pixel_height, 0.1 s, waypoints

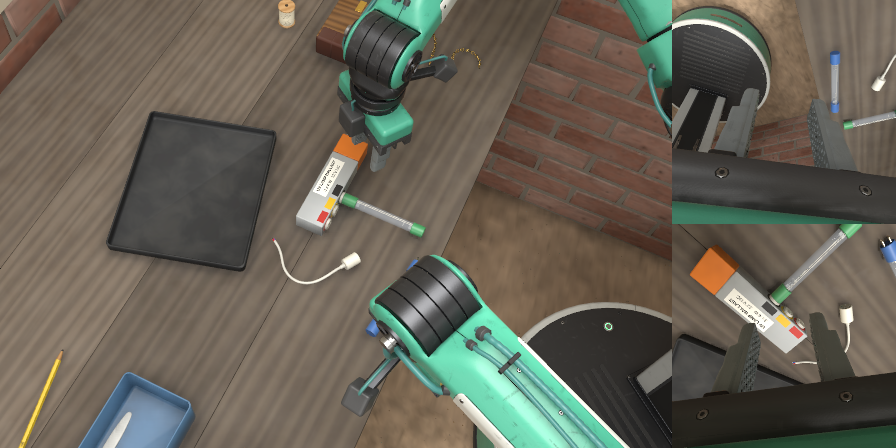R 88 915 609, 0 100 0, 50 0 -87, 40. L 128 833 284, 10 99 13, -61 -5 79, 40. Camera 1072, 4 88 47, 100 -5 0

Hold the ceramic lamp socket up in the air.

R360204107499497501500 L405334179509485489500
